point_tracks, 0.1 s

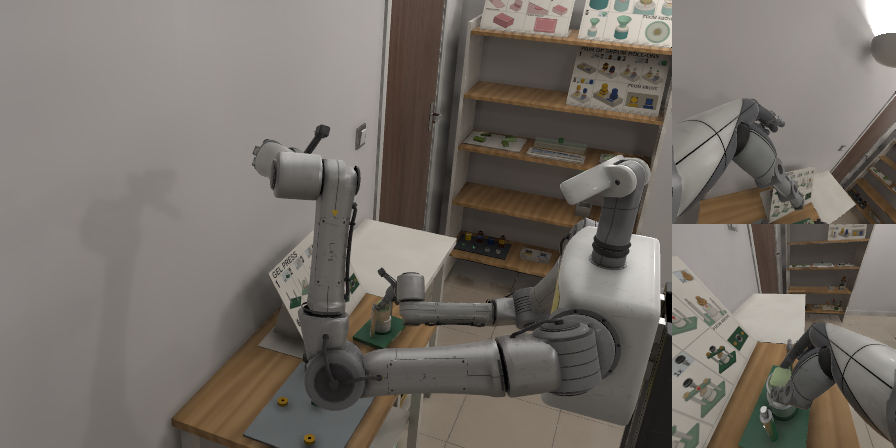R 147 240 2097, -52 58 63, 53 -37 77, 18, tips 15 26 134, 16 73 135, 7 47 73, -11 44 65. L -75 -122 1342, 38 6 92, 85 38 -37, 104, tips 9 10 133, 25 -112 135, 7 -113 135, -11 -113 131. Base. Camera 1252, 3 -90 -44
0: (405.6, 280.9, 2.021)
1: (379.9, 304.1, 2.083)
2: (385.7, 298.5, 2.112)
3: (0.015, 0.026, 0.134)
4: (0.016, 0.073, 0.135)
5: (0.007, 0.047, 0.073)
6: (-0.011, 0.044, 0.065)
10: (268.3, 151.2, 1.231)
11: (323.4, 171.8, 1.319)
12: (271.3, 149.9, 1.365)
13: (0.009, 0.010, 0.133)
14: (0.025, -0.112, 0.135)
15: (0.007, -0.113, 0.135)
16: (-0.011, -0.113, 0.131)
base: (0.000, 0.000, 0.000)

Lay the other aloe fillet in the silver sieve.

0: (405.4, 282.0, 2.023)
1: (380.9, 304.0, 2.090)
2: (384.4, 300.6, 2.108)
3: (0.015, 0.029, 0.134)
4: (0.017, 0.070, 0.135)
5: (0.007, 0.048, 0.072)
6: (-0.011, 0.045, 0.065)
10: (268.0, 151.4, 1.231)
11: (323.2, 171.9, 1.319)
12: (271.0, 150.0, 1.364)
